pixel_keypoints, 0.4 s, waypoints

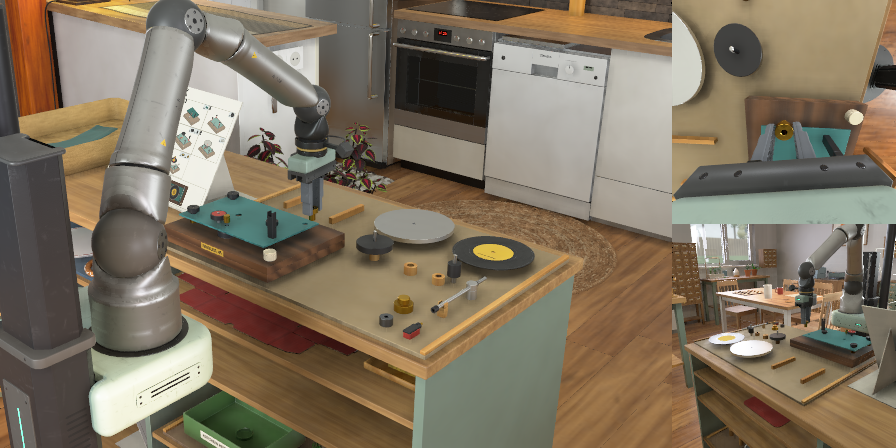R -50 -36 1803, 0 92 38, -54 32 -78, 25. Base. Camera 784, 1 -92 -38

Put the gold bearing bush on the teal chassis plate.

R413369535419444532410452536 B500500500
